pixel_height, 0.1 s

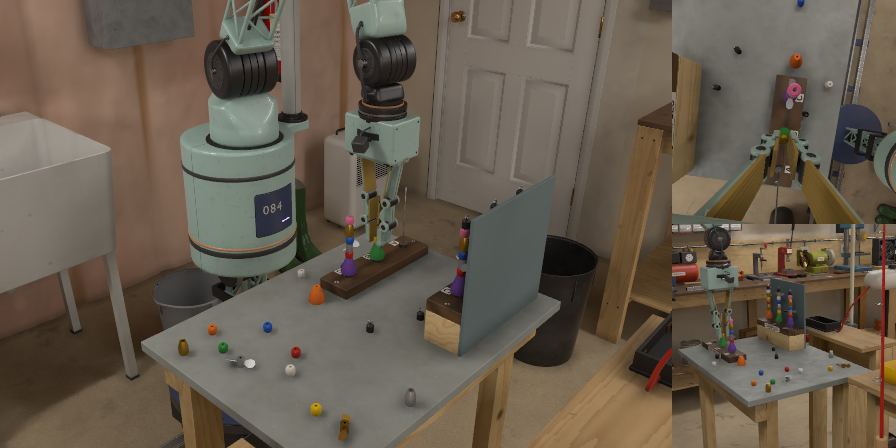R 87 594 1214, 0 100 0, -73 0 69, 15. Camera 682, 0 43 90, 100 -1 0

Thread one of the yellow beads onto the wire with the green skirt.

R377230088500500500516
